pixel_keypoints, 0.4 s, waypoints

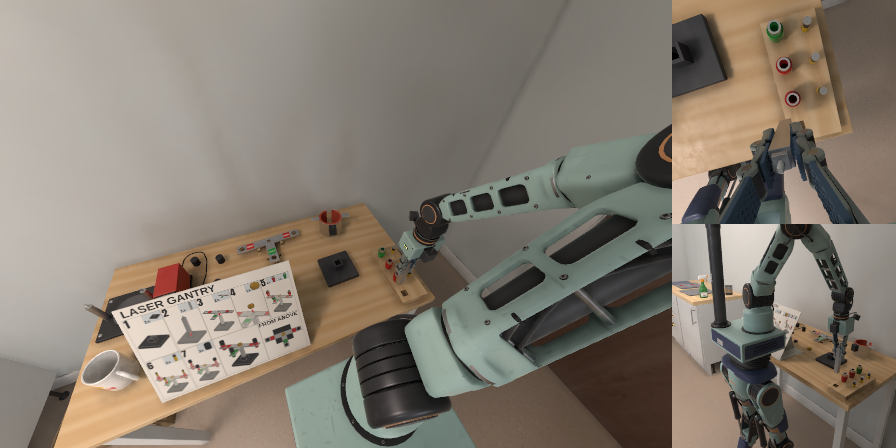R 222 142 726, -5 62 79, 94 -24 25, 19. Base. Camera 784, 0 -70 -71

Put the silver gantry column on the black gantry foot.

R536496515527531517532528510 B500500500
